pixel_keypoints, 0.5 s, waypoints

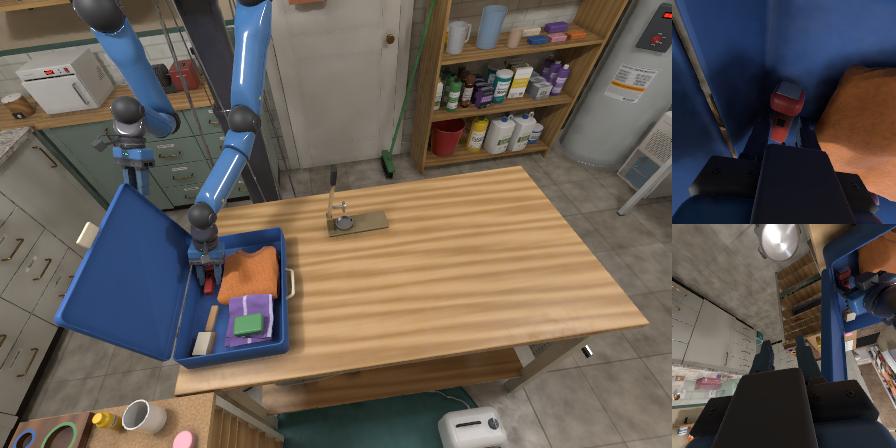R -583 -98 909, -7 95 30, 97 14 -22, 33. L -393 174 967, -8 88 46, 98 -1 19, 37. Base. Camera 837, -8 -65 -75

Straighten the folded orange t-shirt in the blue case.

R298387500 L367518461382569464362570463 B500500500
